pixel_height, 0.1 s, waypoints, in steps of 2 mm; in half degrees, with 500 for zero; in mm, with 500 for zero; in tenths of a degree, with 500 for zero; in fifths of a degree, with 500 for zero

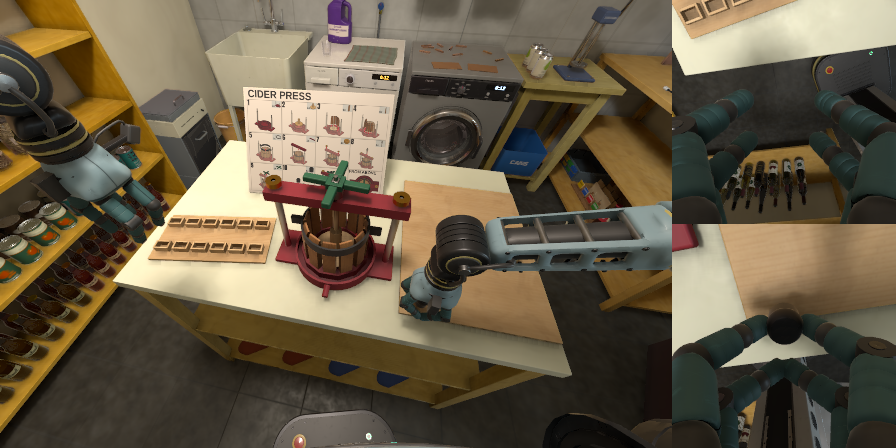R 177 523 214, 0 100 0, 94 0 -34, 18, tips 19 -16 130, 19 18 131, -19 5 126, -19 -5 126. L -324 316 269, 0 100 -1, 94 0 -34, 43, tips 19 30 131, 19 -30 131, -19 -29 131, -19 29 131. Base. Head -4 50. Camera 1421, 0 77 64, 100 0 0

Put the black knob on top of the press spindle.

R428290487499499500485t500528486i500459473m500474481r500525481 L132222553500500500499t500500500i500500500m500500500r500499500 B500500500 E499500
